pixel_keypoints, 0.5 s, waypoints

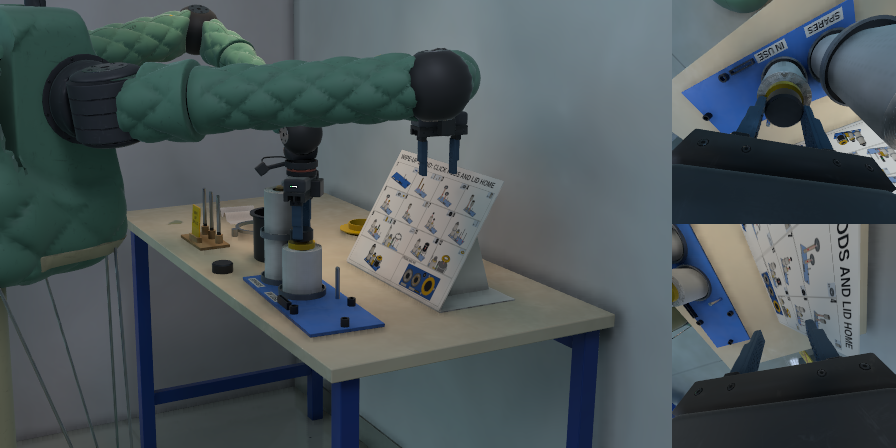R 215 -116 2182, 0 97 24, 94 -8 34, 58. L -73 13 2205, 0 97 24, 25 -23 94, 48. Base. Camera 697, 0 -97 -24

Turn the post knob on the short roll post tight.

R602332500 L465426500479503497449513503 B500500500
